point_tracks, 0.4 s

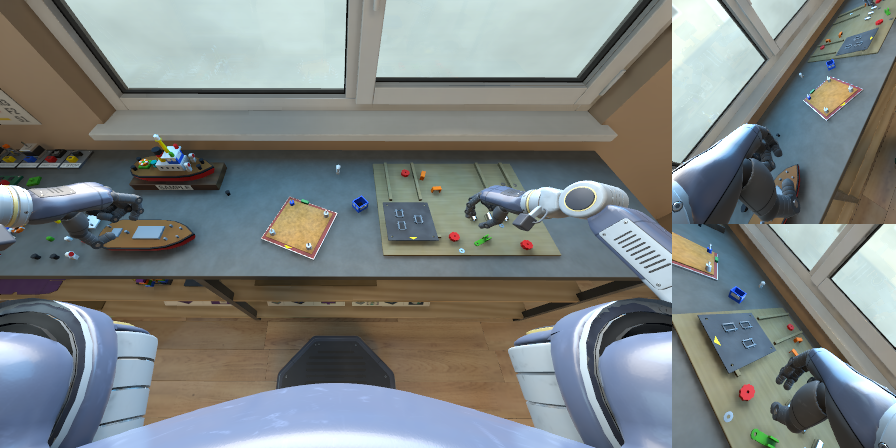R 386 -14 639, -1 52 86, -45 -77 46, 24, tips 15 27 124, 24 67 125, 6 66 125, -10 40 66, -21 39 60. L -419 10 466, 1 54 84, -48 74 -47, 21, tips 17 -22 107, 17 -72 108, 6 -43 74, -10 -40 66, -21 -39 60. Base. Head 0 57. Camera 631, 0 -54 -84
0: (503.9, 189.9, 0.536)
1: (482.3, 224.1, 0.629)
2: (470.5, 211.8, 0.649)
3: (0.015, 0.027, 0.124)
4: (0.024, 0.067, 0.125)
5: (0.006, 0.066, 0.125)
6: (-0.010, 0.040, 0.066)
7: (-0.021, 0.039, 0.060)
10: (66.2, 188.2, 0.365)
11: (115.4, 235.9, 0.457)
12: (133.8, 220.7, 0.476)
13: (0.017, -0.022, 0.107)
14: (0.017, -0.072, 0.108)
15: (0.006, -0.043, 0.074)
16: (-0.010, -0.040, 0.066)
17: (-0.021, -0.039, 0.060)
base: (0.000, 0.000, 0.000)
head: (0.000, 1.000)

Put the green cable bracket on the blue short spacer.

0: (526.7, 202.6, 0.553)
1: (502.4, 234.2, 0.645)
2: (490.3, 221.9, 0.665)
4: (0.023, 0.067, 0.125)
10: (66.3, 188.3, 0.365)
11: (115.4, 236.0, 0.457)
12: (133.9, 220.8, 0.476)
15: (0.006, -0.043, 0.075)
16: (-0.010, -0.041, 0.067)
17: (-0.021, -0.038, 0.059)
